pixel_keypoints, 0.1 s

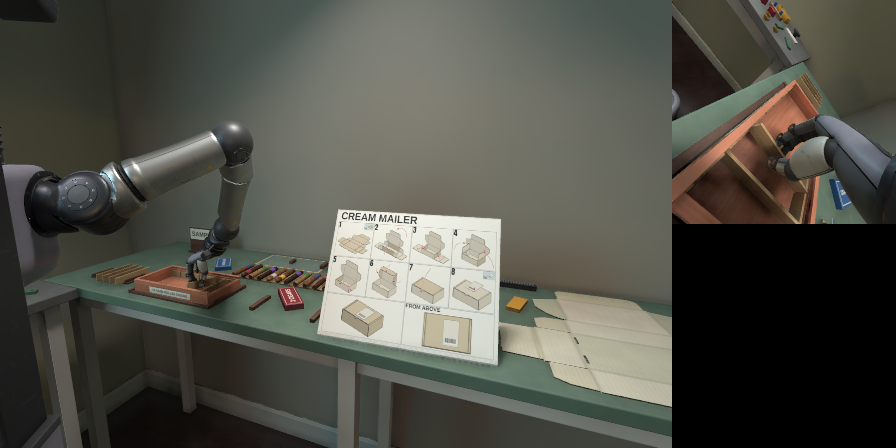R -403 173 1020, -4 97 23, -94 -11 33, 8, tips 13 29 104, 21 50 105, 5 49 105, -8 34 55. Base. Camera 411, 1 -98 -20

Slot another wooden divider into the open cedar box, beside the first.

R355526487361587485356585483t499500500i499500500m500500500r500500501 B500500500
